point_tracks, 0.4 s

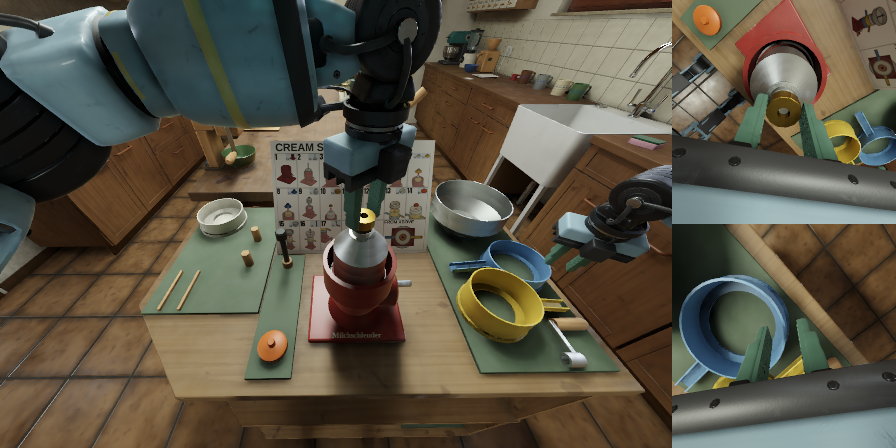R 502 85 499, 10 63 77, 86 33 -38, 28. L 41 -14 334, -1 75 66, 75 -44 50, 35. Base. Head 0 42. Camera 1288, 0 -74 -67
0: (605.1, 228.1, 0.407)
1: (547.0, 256.8, 0.509)
2: (574.0, 265.4, 0.490)
10: (372.0, 131.7, 0.254)
11: (374.5, 206.2, 0.348)
12: (349.3, 221.6, 0.320)
base: (0.000, 0.000, 0.000)
head: (-0.001, 0.732)

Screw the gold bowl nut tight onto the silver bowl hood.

0: (605.0, 228.1, 0.407)
1: (547.0, 256.9, 0.509)
2: (573.9, 265.5, 0.490)
10: (372.3, 132.8, 0.255)
11: (377.7, 216.1, 0.332)
12: (347.4, 212.9, 0.337)
